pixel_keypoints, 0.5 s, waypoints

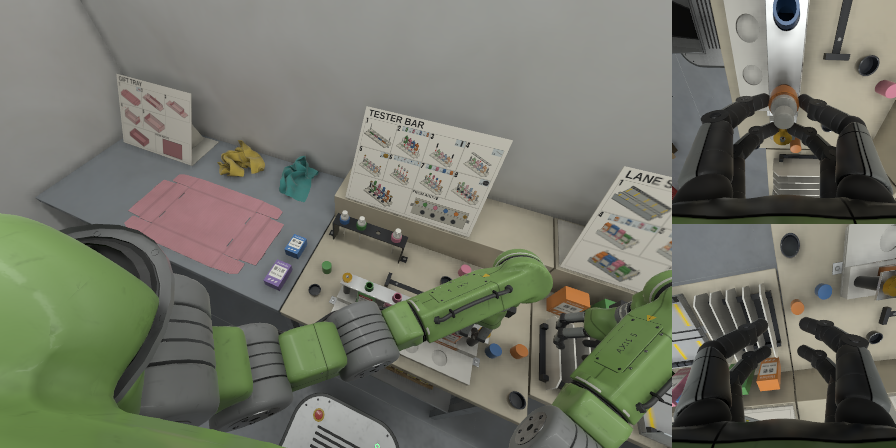R 532 266 627, 0 60 80, -85 -42 31, 34, tips 18 -25 147, 18 25 147, -18 24 147, -18 -24 147. L 327 243 700, 0 60 80, 41 -73 55, 28, tips 19 22 147, 18 -23 147, -18 -14 144, -18 12 144. Base. Camera 856, 0 -60 -80

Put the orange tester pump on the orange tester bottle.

R766636523741668526712658513t500498500i500502500m500502500r500498500 L651616498632629501629660495t500501500i500499500m500500500r500500500 B500500500
